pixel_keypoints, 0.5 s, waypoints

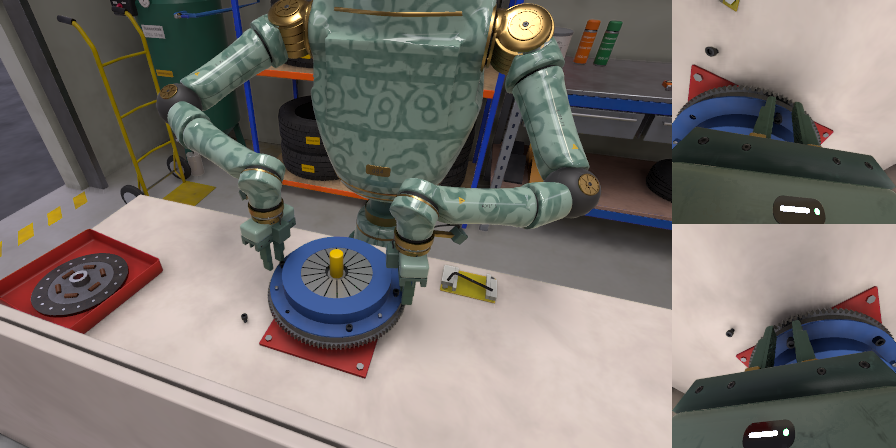R -136 79 823, 0 80 60, 59 -49 64, 24. L 139 135 743, 2 80 60, -7 60 -80, 24. Base. Camera 642, -1 -80 -60

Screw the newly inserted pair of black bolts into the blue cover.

R423489493425555512434556475 L580538483579611504569605468 B500500500
